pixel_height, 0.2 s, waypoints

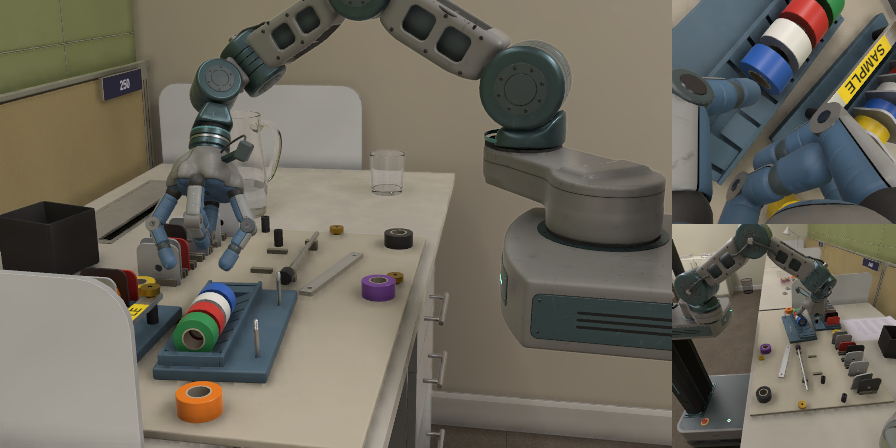R -197 374 1093, -6 83 -56, -99 0 10, 59, tips 0 -39 157, -18 0 123, 0 39 158, 22 0 94. Base. Camera 480, 0 29 96, 100 1 0

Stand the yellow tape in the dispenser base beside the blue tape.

R179252106518500498499t500500500i493500488m500500500r502500504
